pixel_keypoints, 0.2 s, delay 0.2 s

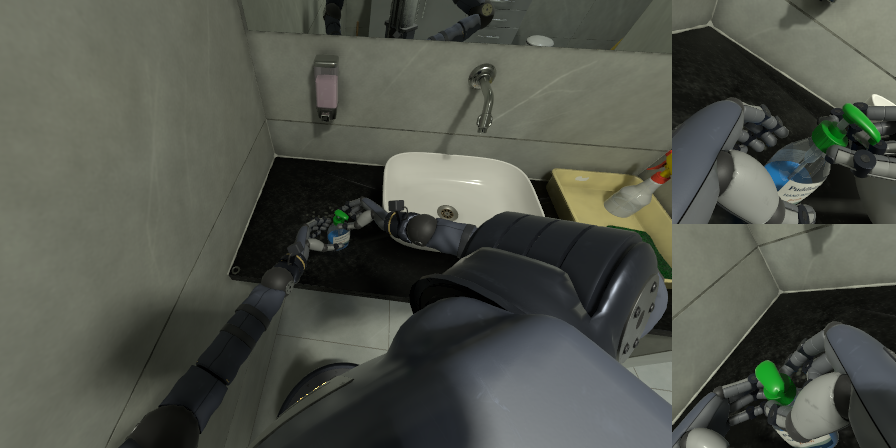R 13 -9 712, -87 35 36, -10 -81 57, 12, tips 15 30 124, 15 70 125, 7 45 62, -10 43 56, -22 42 51. L -10 27 748, 84 -11 53, 43 74 -52, 72, tips 15 -3 125, 21 -91 125, 4 -90 125, -13 -91 122, -27 -91 109. Camera 1465, 0 -57 -82

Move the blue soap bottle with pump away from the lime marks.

R546462483504491490504481480t501517494i502483495m500500500r500499500l501499501 L447529457493537463482501459t500500500i500499500r500499500l500499500
